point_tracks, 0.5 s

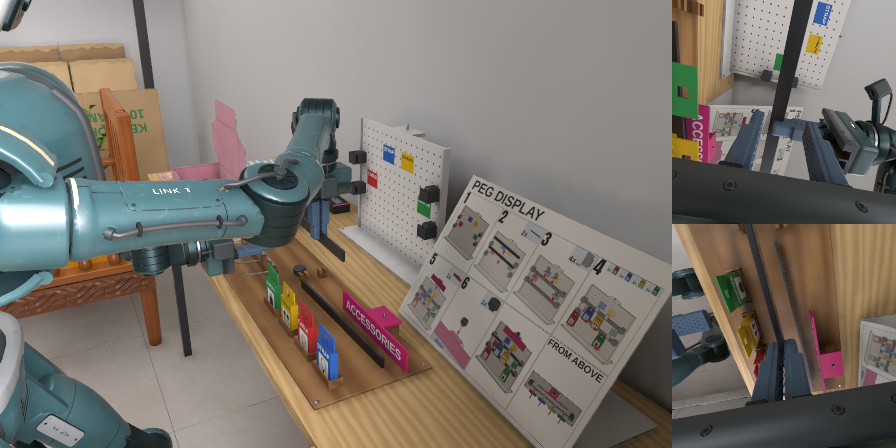R -32 14 989, -1 93 37, 89 -16 42, 4. L -123 16 990, 89 -16 42, 2 -92 -39, 41. Base. Camera 574, 0 -92 -39
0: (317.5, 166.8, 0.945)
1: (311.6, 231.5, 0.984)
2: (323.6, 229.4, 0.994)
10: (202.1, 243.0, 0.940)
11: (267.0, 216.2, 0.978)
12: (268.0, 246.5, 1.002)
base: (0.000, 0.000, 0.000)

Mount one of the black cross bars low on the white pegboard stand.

0: (315.0, 161.2, 0.951)
1: (310.9, 225.3, 0.992)
2: (320.8, 223.5, 1.000)
10: (203.0, 242.3, 0.941)
11: (268.0, 215.9, 0.980)
12: (268.9, 246.3, 1.003)
